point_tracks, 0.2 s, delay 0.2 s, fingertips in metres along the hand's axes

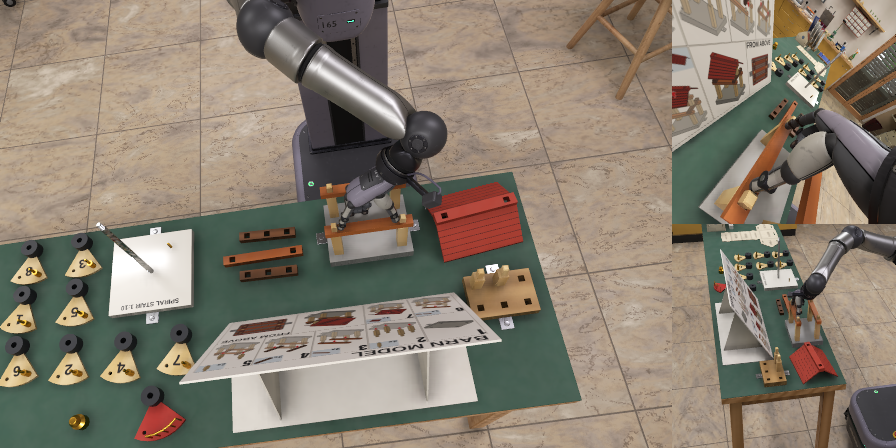R 55 -4 925, 12 59 80, -99 15 3, 57, tips 13 -8 104, 13 87 104, 5 37 62, -8 34 55. Base. Camera 958, -9 -43 -90
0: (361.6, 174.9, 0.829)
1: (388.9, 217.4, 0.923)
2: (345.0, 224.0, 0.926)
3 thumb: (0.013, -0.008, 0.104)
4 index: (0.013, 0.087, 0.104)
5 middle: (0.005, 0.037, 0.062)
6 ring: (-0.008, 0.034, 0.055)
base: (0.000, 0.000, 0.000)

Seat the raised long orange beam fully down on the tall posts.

0: (362.3, 175.6, 0.830)
1: (384.7, 218.5, 0.925)
2: (349.5, 223.6, 0.927)
3 thumb: (0.011, -0.002, 0.105)
4 index: (0.012, 0.084, 0.105)
6 ring: (-0.008, 0.034, 0.056)
